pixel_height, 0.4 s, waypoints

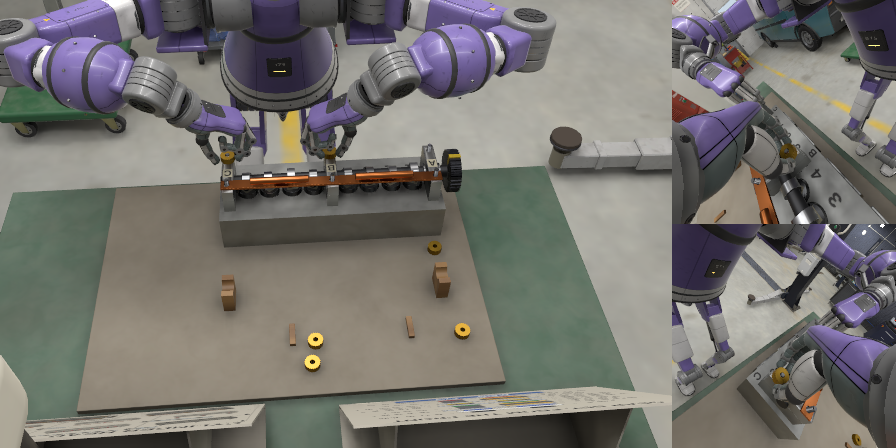R -190 850 893, -1 100 -1, 92 1 39, 26, tips 15 27 124, 24 68 125, 6 68 125, -10 40 58. L -1 849 907, 1 100 -1, 99 -1 -13, 19, tips 16 -31 124, 24 -66 125, 6 -63 124, -10 -40 64. Base. Camera 1001, 1 76 65, 100 -1 0

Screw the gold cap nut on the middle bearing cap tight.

R226154152501394500498t500502501i500496500m500497500r500500507 L329149152500606500485t500495499i500506499m500502500r500500496 B500500500
